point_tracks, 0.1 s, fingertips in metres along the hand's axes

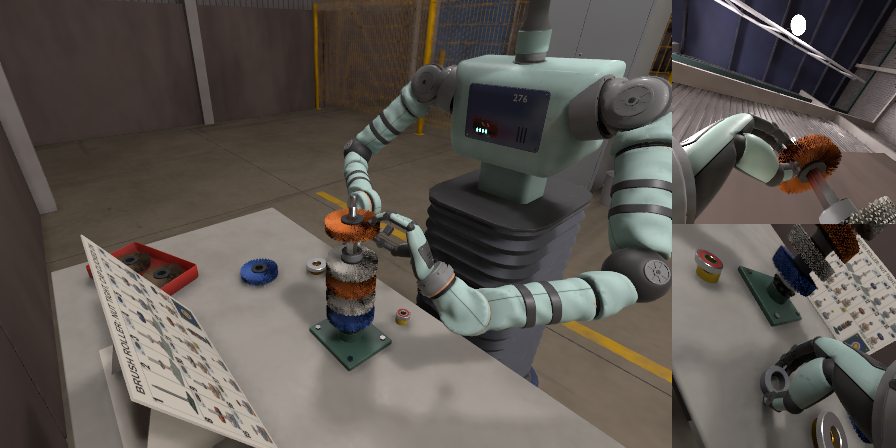R 31 147 947, 0 88 47, -54 39 -75, 32, tips 13 17 104, 21 61 105, 5 61 105. L 70 11 635, -86 -24 45, 0 88 47, 18, tips 13 -25 103, 20 -55 105, 5 -55 104. Base. Camera 585, 0 -89 -46
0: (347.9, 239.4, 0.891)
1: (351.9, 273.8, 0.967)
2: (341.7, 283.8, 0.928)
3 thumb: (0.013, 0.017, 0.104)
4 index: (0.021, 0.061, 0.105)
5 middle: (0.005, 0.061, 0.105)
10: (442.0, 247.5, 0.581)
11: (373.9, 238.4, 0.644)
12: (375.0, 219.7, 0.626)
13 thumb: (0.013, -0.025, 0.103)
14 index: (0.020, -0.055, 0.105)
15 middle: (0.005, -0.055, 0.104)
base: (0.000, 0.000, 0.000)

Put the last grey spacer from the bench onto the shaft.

0: (347.9, 239.3, 0.892)
1: (350.5, 275.2, 0.961)
2: (343.2, 282.3, 0.934)
3 thumb: (0.015, 0.040, 0.098)
4 index: (0.019, 0.047, 0.102)
5 middle: (0.005, 0.049, 0.101)
10: (441.7, 247.3, 0.581)
11: (373.8, 234.6, 0.640)
12: (374.5, 223.3, 0.630)
13 thumb: (0.015, -0.045, 0.096)
14 index: (0.019, -0.046, 0.102)
15 middle: (0.005, -0.046, 0.101)
